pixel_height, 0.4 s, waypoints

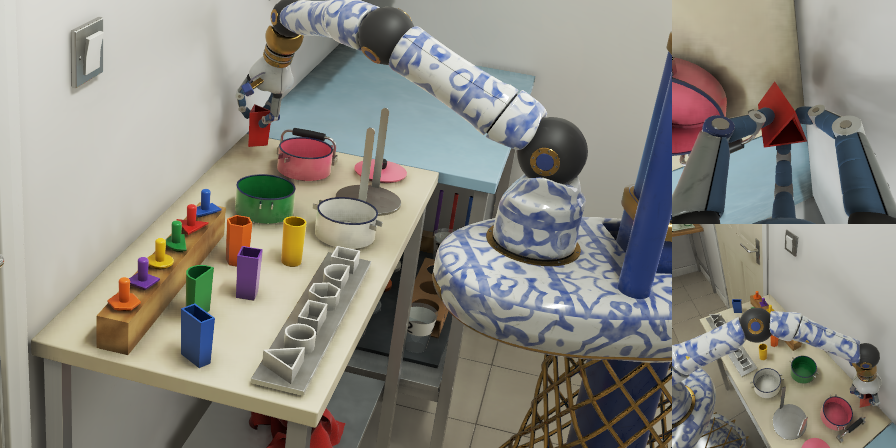R -83 789 2074, -20 93 30, -48 -36 80, 26, tips 0 -20 146, 19 10 147, -18 10 146. Base. Camera 885, 4 44 90, 99 -10 0

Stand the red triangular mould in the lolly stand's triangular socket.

R263095167499491498485t500505498i493496497m506496497
